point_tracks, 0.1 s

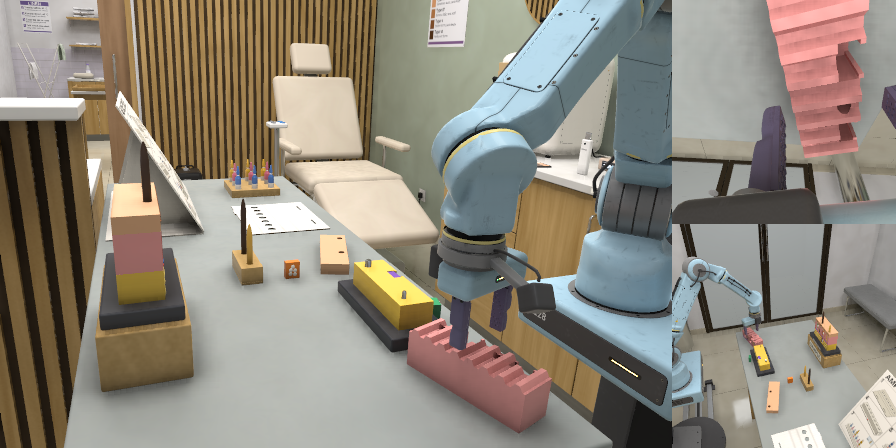R 137 121 578, -3 95 30, 78 -16 60, 61. Camera 360, 3 -95 -30
0: (472.8, 229.5, 0.542)
1: (435.8, 345.0, 0.553)
2: (483.5, 323.8, 0.602)

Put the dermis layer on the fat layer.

0: (472.6, 231.3, 0.543)
1: (435.7, 346.7, 0.554)
2: (483.3, 325.4, 0.603)
